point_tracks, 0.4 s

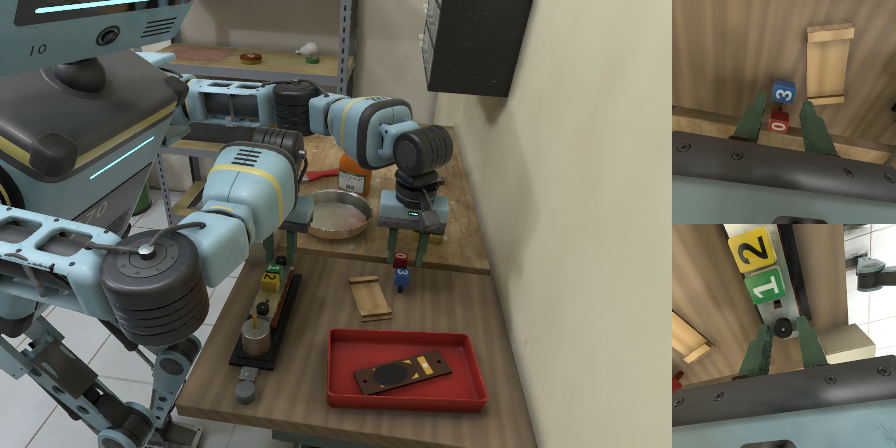R -102 58 810, -5 84 54, -98 -14 13, 29. L 125 60 794, -5 84 54, -99 -11 9, 39. Base. Camera 563, 4 -84 -55
0: (278.1, 198.1, 0.745)
1: (292.4, 256.6, 0.807)
2: (266.9, 252.6, 0.814)
10: (413.6, 198.4, 0.729)
11: (388.0, 254.1, 0.797)
12: (420.4, 257.9, 0.792)
base: (0.000, 0.000, 0.000)

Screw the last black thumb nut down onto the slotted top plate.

0: (278.3, 198.2, 0.745)
1: (290.8, 250.1, 0.824)
2: (268.5, 259.5, 0.797)
10: (413.6, 198.5, 0.729)
11: (387.9, 254.1, 0.797)
12: (420.3, 257.9, 0.792)
